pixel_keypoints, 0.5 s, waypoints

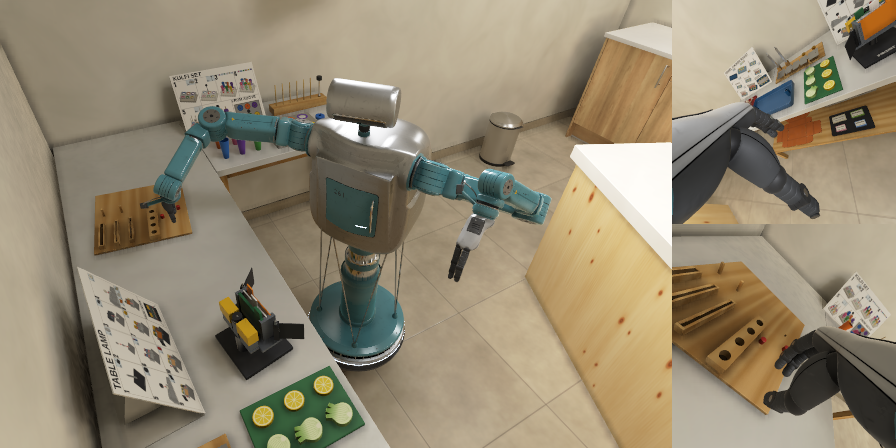R -589 -32 1573, -3 74 67, -37 -63 68, 34, tips 15 22 125, 24 71 125, 7 71 125. L 330 99 1158, -3 75 66, 50 -56 66, 96, tips 15 12 123, 21 -106 124, 4 -106 125. Base. Camera 1129, 3 -75 -66

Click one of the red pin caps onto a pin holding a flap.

R316436559323482552325466558t500500500i500500500m500501500 L633504500629535500615575500 B500500500
